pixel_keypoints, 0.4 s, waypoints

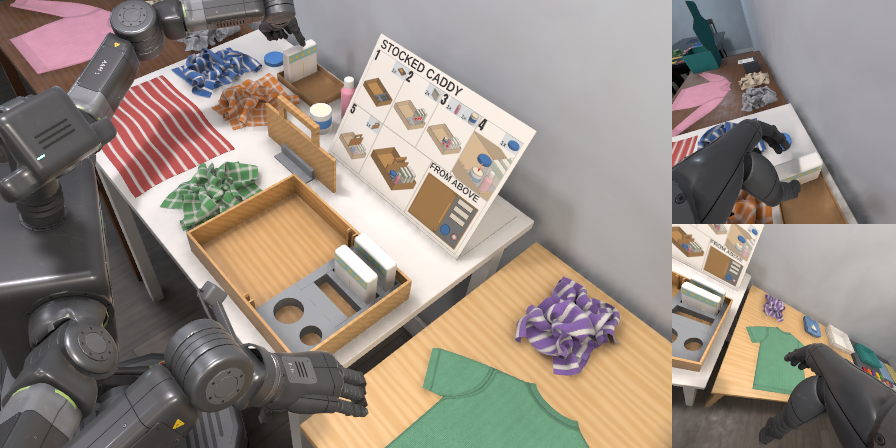R -35 231 762, -1 65 76, 94 -24 22, 96, tips 15 -12 123, 21 106 124, 4 106 125, -13 107 122, -28 104 102. L -108 -479 1495, 39 37 84, 64 55 -54, 48, tips 15 -15 124, 23 -78 125, 7 -78 125, -10 -40 66, -21 -40 60. Base. Camera 1805, 1 -65 -76

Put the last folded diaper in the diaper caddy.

L441194527470248524453232526t500500500i500500500r500500500l499500500 B500500500
